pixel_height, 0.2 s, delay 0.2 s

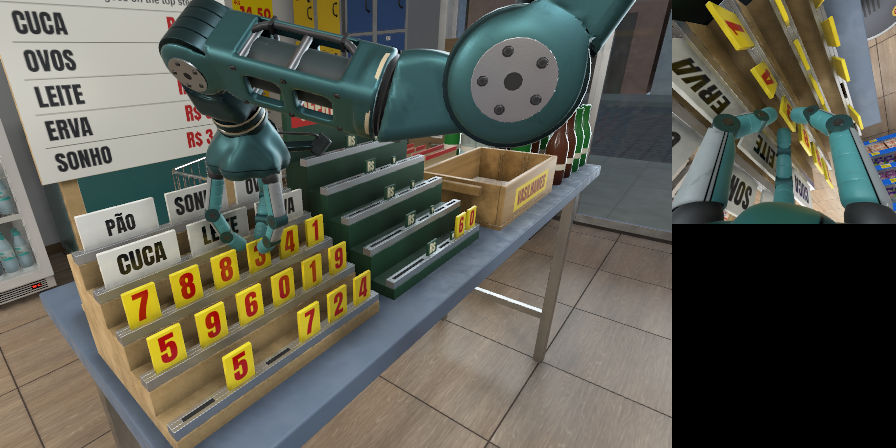R -115 215 481, -5 100 5, -22 3 -97, 20, tips 0 -18 153, 16 9 152, -16 10 153. Camera 354, -1 38 92, 100 3 0

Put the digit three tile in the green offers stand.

R255245127500500500481t500503499i498498499m504498499
